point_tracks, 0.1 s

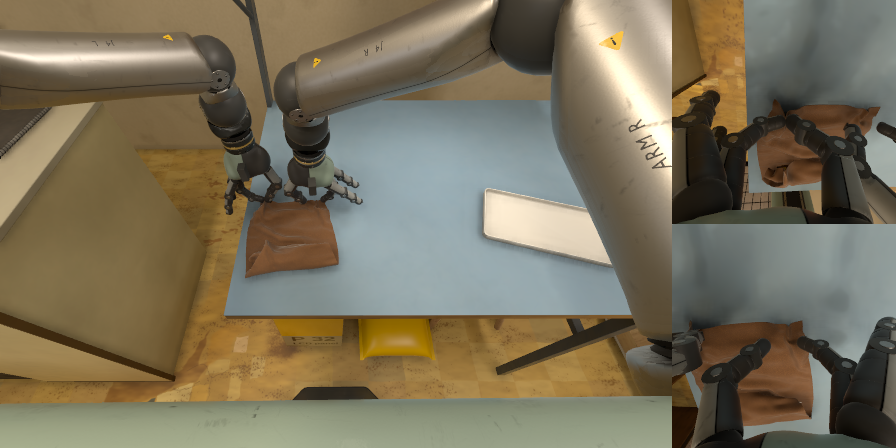R -52 -59 696, -2 46 89, 99 -9 6, 30, tips 0 -25 144, 23 99 132, 0 23 147, -23 101 131. L -168 -60 702, 11 63 77, 99 -13 -4, 0, tips 0 11 143, 23 -78 145, 0 -5 142, -23 -78 145. Base. Camera 574, 0 -57 -82
0: (309.5, 164.3, 0.589)
1: (301.6, 198.0, 0.694)
2: (323.4, 196.3, 0.698)
3: (0.000, -0.025, 0.144)
4: (0.023, 0.099, 0.132)
5: (0.000, 0.023, 0.147)
6: (-0.023, 0.101, 0.131)
10: (244.5, 155.4, 0.609)
11: (266.4, 196.3, 0.701)
12: (257.9, 197.4, 0.702)
13: (0.000, 0.011, 0.143)
14: (0.023, -0.078, 0.145)
15: (0.000, -0.005, 0.142)
16: (-0.023, -0.078, 0.145)
base: (0.000, 0.000, 0.000)

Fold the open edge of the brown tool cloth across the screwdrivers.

0: (308.5, 163.8, 0.592)
1: (300.9, 197.6, 0.697)
2: (322.2, 195.7, 0.700)
4: (0.023, 0.102, 0.129)
6: (-0.023, 0.102, 0.130)
10: (244.0, 155.5, 0.614)
11: (266.8, 196.1, 0.705)
12: (258.4, 197.4, 0.706)
13: (0.000, -0.011, 0.131)
14: (0.023, -0.079, 0.145)
15: (0.000, 0.022, 0.125)
